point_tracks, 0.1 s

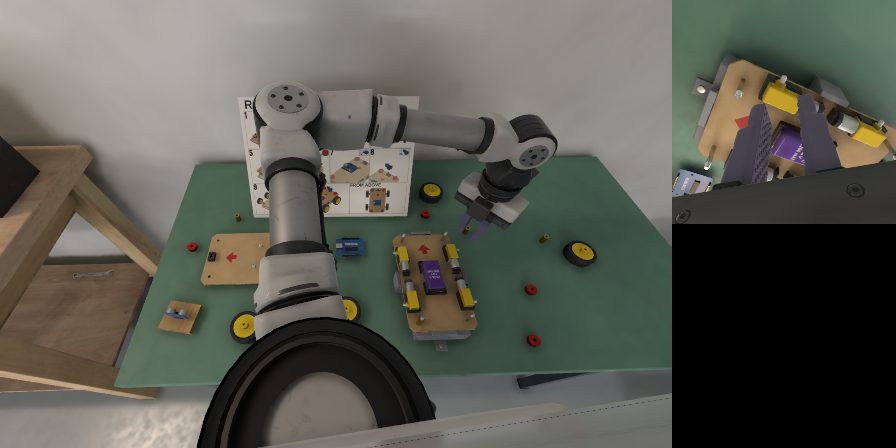R 287 16 618, -3 63 77, 68 58 -45, 22. Base. Head -7 54. Camera 634, 0 -58 -81
0: (494.1, 189.8, 0.525)
1: (460.0, 224.6, 0.627)
2: (477.2, 236.1, 0.608)
base: (0.000, 0.000, 0.000)
head: (-0.128, 0.948)

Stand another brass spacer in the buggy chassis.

0: (497.5, 181.8, 0.566)
1: (466.0, 213.2, 0.673)
2: (481.0, 224.8, 0.653)
